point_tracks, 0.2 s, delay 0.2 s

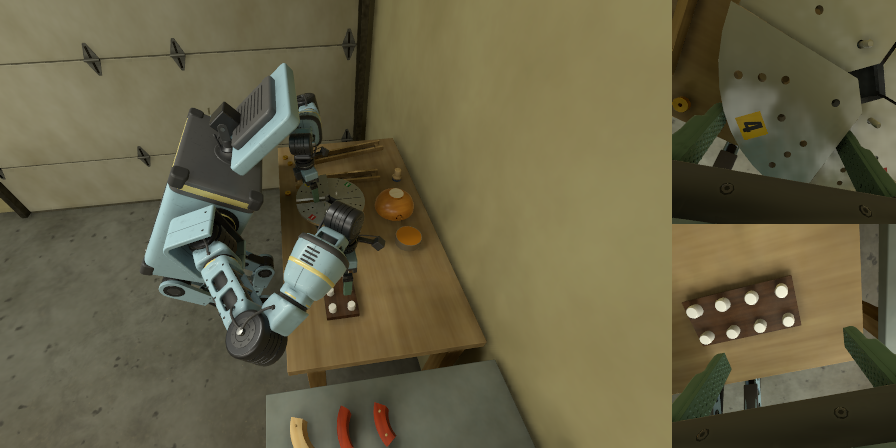R 21 130 885, 1 67 74, 14 74 -66, 110. L -95 -129 1229, 9 64 77, 41 68 -61, 105. Base. Camera 1769, 0 -67 -74
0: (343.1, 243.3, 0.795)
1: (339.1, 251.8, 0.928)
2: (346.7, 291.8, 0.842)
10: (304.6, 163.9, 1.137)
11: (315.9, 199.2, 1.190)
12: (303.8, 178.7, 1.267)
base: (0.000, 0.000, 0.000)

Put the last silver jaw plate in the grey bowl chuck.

0: (343.1, 243.4, 0.795)
1: (339.1, 251.8, 0.928)
2: (346.7, 291.9, 0.842)
10: (304.7, 164.4, 1.138)
11: (315.5, 198.9, 1.195)
12: (304.3, 179.8, 1.266)
